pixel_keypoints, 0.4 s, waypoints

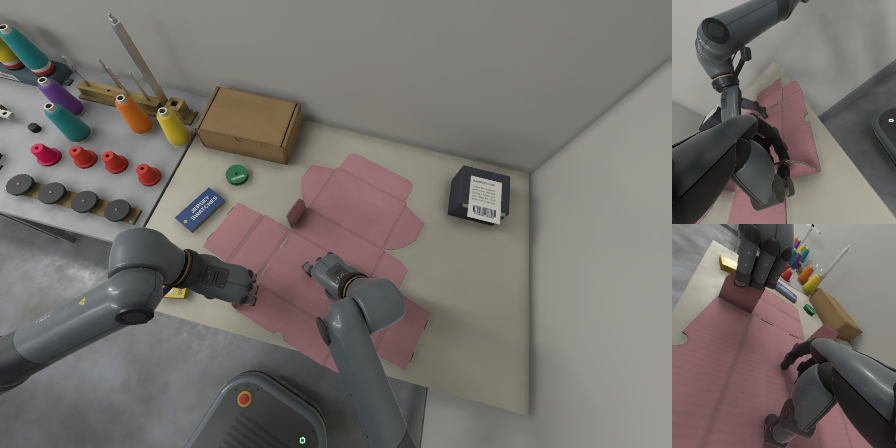R -23 136 680, -4 38 93, -64 -72 26, 44, tips 17 5 119, 27 87 121, 6 44 75, -13 40 67. L -200 145 625, -4 32 95, -98 -18 2, 0, tips 17 -34 108, 24 -51 109, 6 -44 75, -13 -41 67. Base. Camera 695, 5 -38 -92

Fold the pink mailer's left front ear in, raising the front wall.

R490573525497605521481577519t504501500i500502500m500500500r500500500 L390579498403590498412592498t502486492i499512491m500500497r500500497 B500500500
